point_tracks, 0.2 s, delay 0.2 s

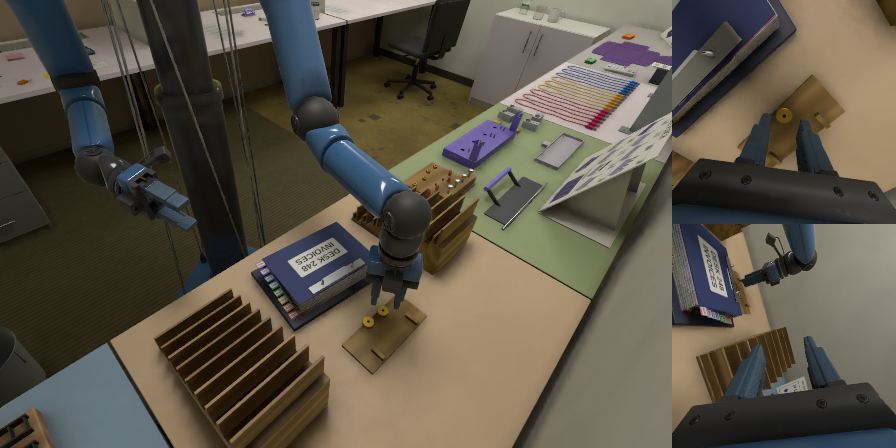R -280 -19 655, 87 43 -24, 8 -61 -78, 50. L 100 149 715, -5 73 68, 98 17 -10, 34. Base. Camera 656, 5 -73 -68
0: (134.7, 186.5, 0.685)
1: (187.2, 224.4, 0.683)
2: (177.5, 200.0, 0.628)
10: (395.0, 257.5, 0.634)
11: (398.5, 299.9, 0.713)
12: (371.6, 294.9, 0.718)
base: (0.000, 0.000, 0.000)

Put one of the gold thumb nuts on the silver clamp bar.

0: (134.7, 186.4, 0.685)
1: (187.1, 224.3, 0.683)
2: (177.4, 200.0, 0.628)
10: (394.5, 260.0, 0.638)
11: (398.0, 301.5, 0.717)
12: (371.2, 297.0, 0.722)
